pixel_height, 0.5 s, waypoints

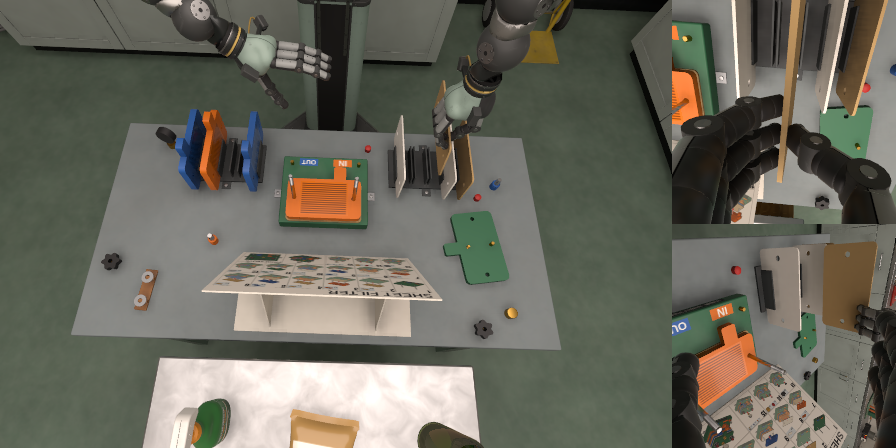R -58 623 564, 77 64 -6, 64 -77 -1, 126, tips 0 -75 145, 23 74 147, 0 74 147, -23 74 147. L 260 658 469, -5 100 -1, 100 5 -4, 0, tips 0 9 144, 23 -7 146, 0 -7 146, -23 -7 146. Base. Camera 906, 2 93 37, 100 -3 0

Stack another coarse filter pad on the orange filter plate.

R335096260503498499500t500500500i500500500m500500500r500499500 L415128261503500541500t500470480i500517491m500516491r500517492 B500500500
